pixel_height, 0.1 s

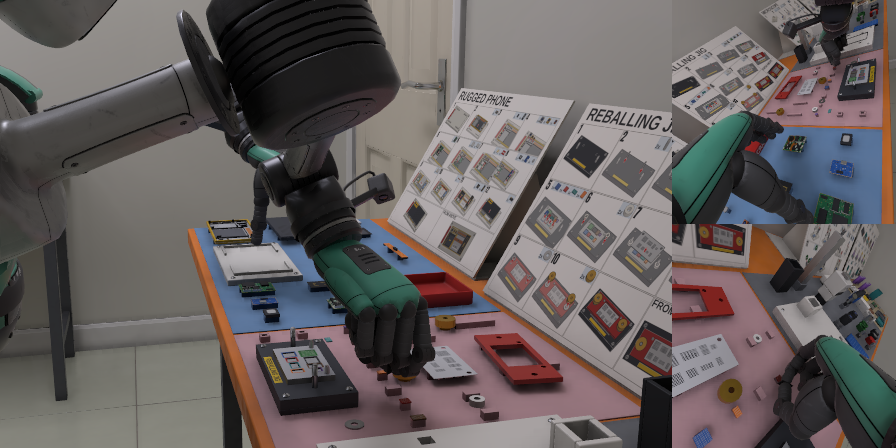R 52 309 722, 3 100 -3, 69 -5 -72, 0, tips 18 42 105, 19 55 107, 6 45 63, -10 42 56, -22 42 51. L -66 245 1072, 7 95 -29, -79 23 57, 96, tips 15 12 123, 21 -106 124, 4 -106 125, -13 -107 122, -28 -104 102. Base. Camera 335, 0 21 98, 100 0 0

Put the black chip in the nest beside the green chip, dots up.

R362367029500464501500t500502499i500497498m500500500r500501500l501499500 L287232089 B500500500
